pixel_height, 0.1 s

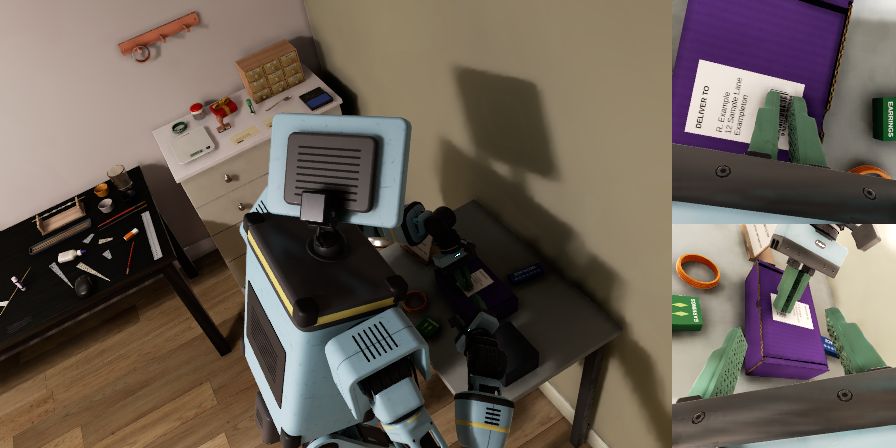R 75 1214 829, -6 37 93, 64 -70 32, 69. L 91 1313 985, 23 87 -44, -89 1 -45, 10. Base. Camera 1392, -16 70 70, 98 22 0

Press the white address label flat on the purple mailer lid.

R467310179 L466285076500500500501 B500500500
